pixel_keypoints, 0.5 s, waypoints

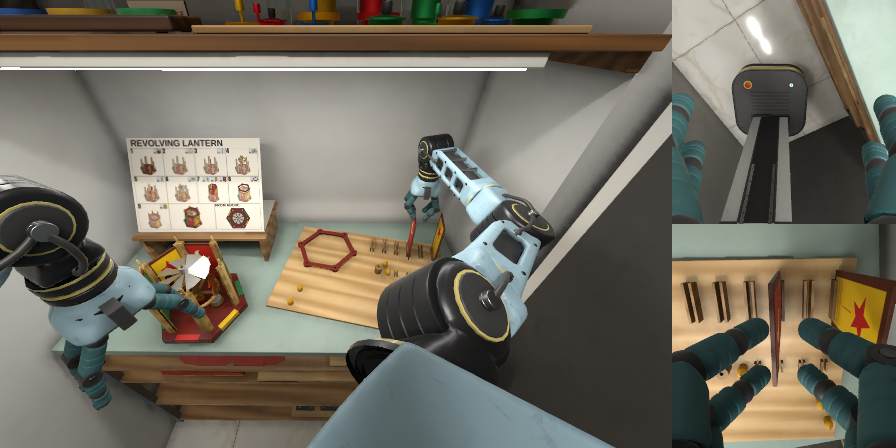R 269 -38 781, 5 72 69, 98 12 -19, 18, tips 19 -17 131, 19 17 131, -19 17 131, -19 -18 131. L -264 166 340, 0 77 63, 50 -55 67, 112, tips 19 66 131, 19 -66 131, -19 -66 131, -19 66 131. Base. Head -60 39. Camera 1458, 0 -77 -63

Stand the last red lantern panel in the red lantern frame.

R585447531572490528583492528i500500500m500500500r500500500 L258598500 B500500500 E501500
